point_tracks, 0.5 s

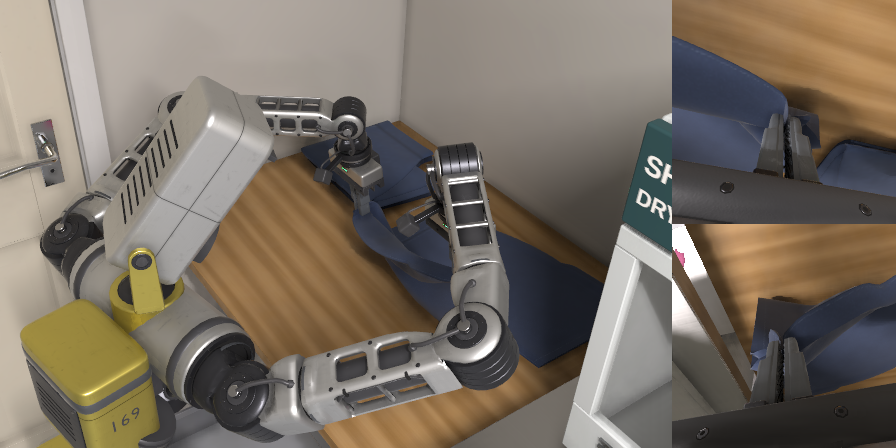R 198 71 1302, 13 73 67, -55 -51 66, 4. L 50 -34 1599, 13 74 66, -55 -50 67, 4. Base. Camera 1900, 1 -80 -60
0: (458.4, 211.6, 1.222)
1: (465.4, 272.3, 1.294)
2: (455.6, 264.1, 1.310)
10: (353.6, 156.8, 1.519)
11: (357.4, 202.6, 1.607)
12: (364.5, 208.7, 1.591)
base: (0.000, 0.000, 0.000)

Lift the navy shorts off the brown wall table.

0: (462.9, 210.6, 1.225)
1: (469.8, 270.0, 1.299)
2: (461.5, 263.2, 1.312)
10: (354.3, 157.8, 1.520)
11: (359.0, 203.9, 1.607)
12: (364.9, 208.9, 1.593)
